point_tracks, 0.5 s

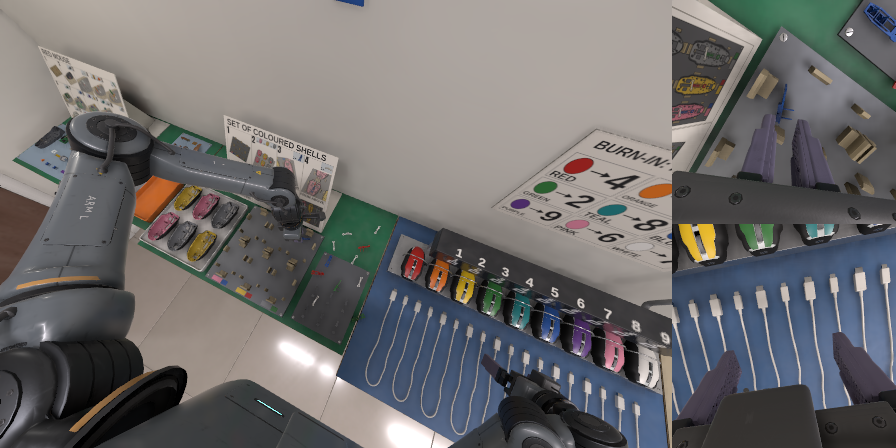R 423 362 548, 14 10 99, 91 38 -17, 94. L -132 42 789, 0 41 91, -4 91 -41, 20. Base. Head 25 66. Camera 795, 0 -41 -91
0: (546.7, 405.3, 0.430)
1: (484.1, 359.5, 0.557)
2: (532.5, 382.5, 0.538)
10: (291.5, 220.6, 0.680)
11: (296.9, 240.2, 0.781)
12: (298.1, 229.7, 0.797)
base: (0.000, 0.000, 0.000)
head: (0.436, 1.150)

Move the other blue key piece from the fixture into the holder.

10: (301.5, 220.5, 0.684)
11: (305.6, 238.8, 0.788)
12: (306.5, 230.7, 0.800)
head: (0.434, 1.151)
